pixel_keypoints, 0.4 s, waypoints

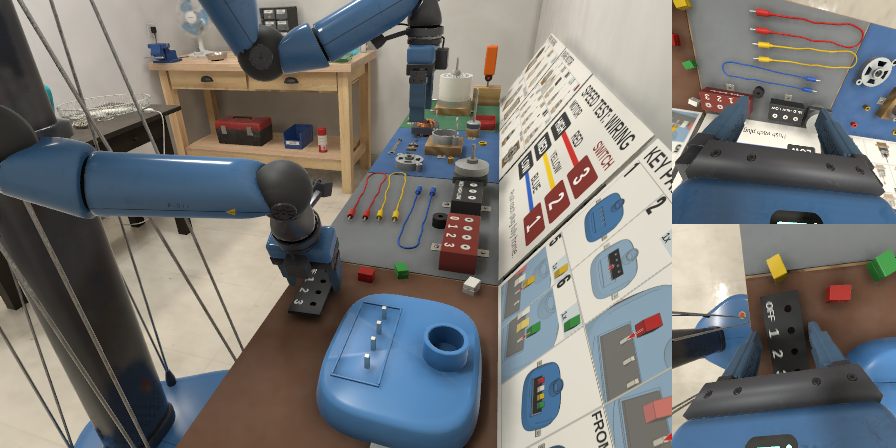R -35 90 695, 14 59 79, 97 8 -23, 66. L 173 -234 847, 5 87 49, 32 -48 82, 94. Base. Camera 443, -5 -87 -49

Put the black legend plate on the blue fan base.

R462514498461574494495579502 L586234498 B500500500
